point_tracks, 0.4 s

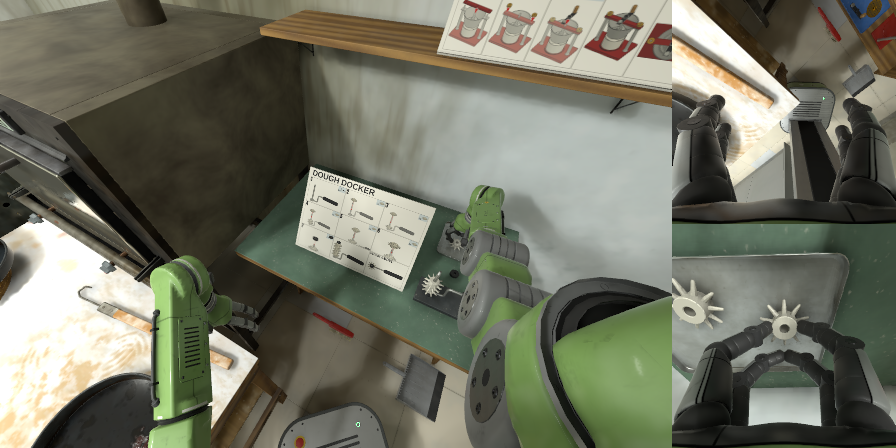R 459 54 971, 9 49 87, -88 -36 30, 24, tips 18 -19 146, 18 21 147, -18 6 142, -18 -6 142. L -282 266 666, 0 64 76, 97 -18 15, 126, tips 18 74 147, 18 -74 147, -18 -74 147, -18 74 147. Base. Camera 810, 0 -64 -77
0: (469.8, 221.5, 0.867)
1: (464.3, 239.6, 0.964)
2: (452.3, 235.2, 0.977)
3: (0.018, -0.019, 0.146)
4: (0.018, 0.021, 0.147)
5: (-0.018, 0.006, 0.142)
6: (-0.018, -0.006, 0.142)
10: (206.9, 308.6, 0.575)
11: (253.7, 320.1, 0.678)
12: (194.4, 334.2, 0.655)
13: (0.018, 0.074, 0.147)
14: (0.018, -0.074, 0.147)
15: (-0.018, -0.074, 0.147)
16: (-0.018, 0.074, 0.147)
base: (0.000, 0.000, 0.000)

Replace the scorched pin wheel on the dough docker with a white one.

0: (474.1, 215.6, 0.821)
1: (466.0, 234.6, 0.920)
2: (457.7, 231.5, 0.929)
3: (0.018, -0.005, 0.141)
4: (0.018, 0.001, 0.139)
5: (-0.018, 0.002, 0.140)
6: (-0.018, -0.002, 0.140)
10: (206.8, 308.7, 0.574)
11: (253.7, 320.2, 0.678)
12: (194.4, 334.2, 0.655)
